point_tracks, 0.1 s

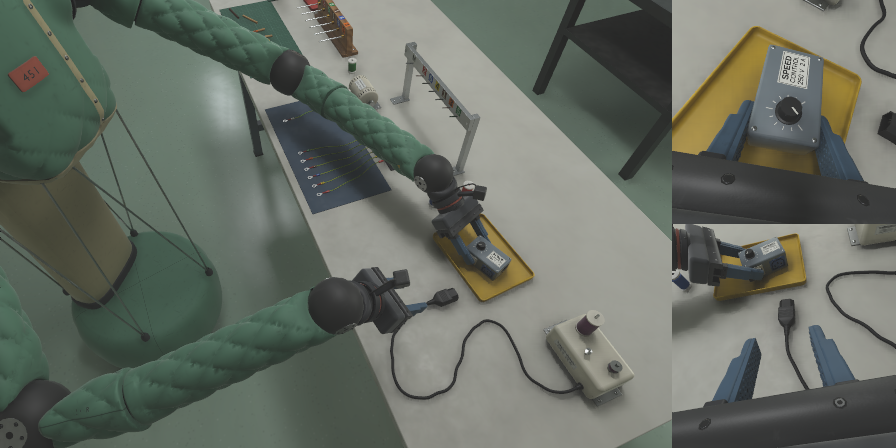R 143 136 868, 69 4 73, 50 70 -51, 48. L 326 63 1050, 53 84 15, -74 54 -40, 56. Camera 907, 0 -59 -81
0: (370.2, 299.8, 0.780)
1: (399.7, 280.8, 0.885)
2: (420.4, 308.8, 0.850)
10: (451.2, 206.3, 1.031)
11: (466.3, 259.5, 1.034)
12: (486.6, 241.0, 1.065)

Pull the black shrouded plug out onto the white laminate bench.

0: (370.1, 299.8, 0.780)
1: (399.7, 280.8, 0.885)
2: (420.4, 308.7, 0.850)
10: (451.4, 206.0, 1.032)
11: (464.2, 261.2, 1.031)
12: (488.8, 238.8, 1.068)
